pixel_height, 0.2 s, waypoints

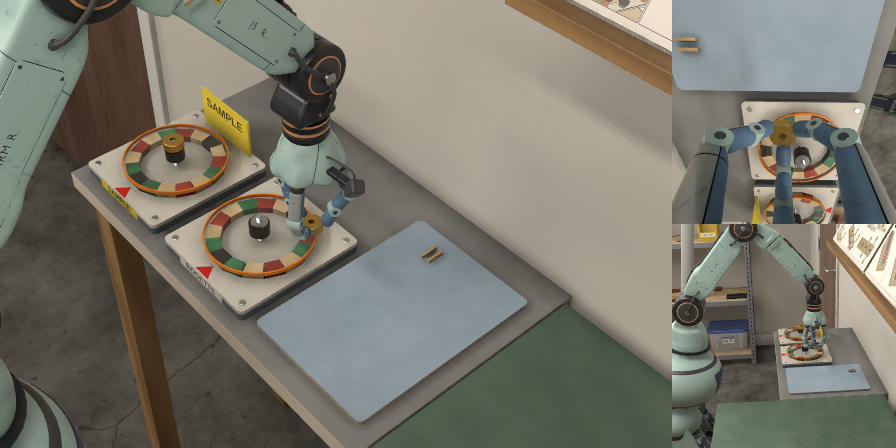R -39 912 956, 1 100 -1, -98 0 -19, 25, tips 0 -22 146, 17 10 145, -17 9 145. Base. Camera 1002, 0 69 72, 100 1 0

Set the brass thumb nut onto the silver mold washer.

R257204085501455501485t500509496i491493495m510493495 B500500500
